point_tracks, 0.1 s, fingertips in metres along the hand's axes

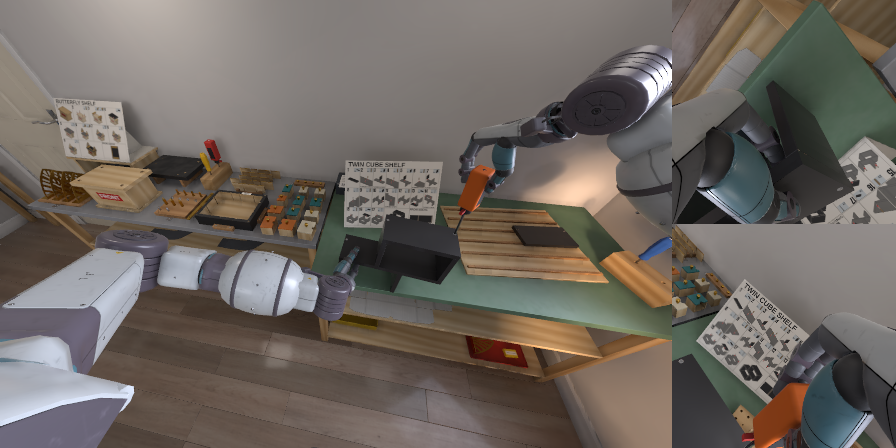R 331 -104 536, 0 68 73, -19 -72 67, 33, tips 1 29 149, 30 76 153, 8 88 154. L 63 113 782, 43 -64 63, 0 -70 -71, 10, tips 18 -32 155, 30 -62 152, 6 -64 153. Base. Camera 756, 0 -71 -71
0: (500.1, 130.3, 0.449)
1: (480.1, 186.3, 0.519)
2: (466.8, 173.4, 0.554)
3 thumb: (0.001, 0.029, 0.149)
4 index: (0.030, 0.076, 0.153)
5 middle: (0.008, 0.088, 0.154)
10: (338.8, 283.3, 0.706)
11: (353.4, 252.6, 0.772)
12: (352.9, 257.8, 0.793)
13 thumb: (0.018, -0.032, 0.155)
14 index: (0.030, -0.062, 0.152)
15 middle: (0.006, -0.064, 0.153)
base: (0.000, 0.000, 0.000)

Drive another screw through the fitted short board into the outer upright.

0: (496.8, 135.7, 0.460)
1: (475.4, 188.2, 0.534)
2: (466.3, 178.9, 0.560)
3 thumb: (0.023, 0.069, 0.138)
4 index: (0.029, 0.055, 0.144)
5 middle: (0.007, 0.070, 0.149)
10: (338.1, 284.4, 0.711)
11: (352.5, 254.9, 0.781)
12: (352.2, 258.3, 0.795)
13 thumb: (0.023, -0.058, 0.148)
14 index: (0.030, -0.060, 0.151)
15 middle: (0.006, -0.063, 0.153)
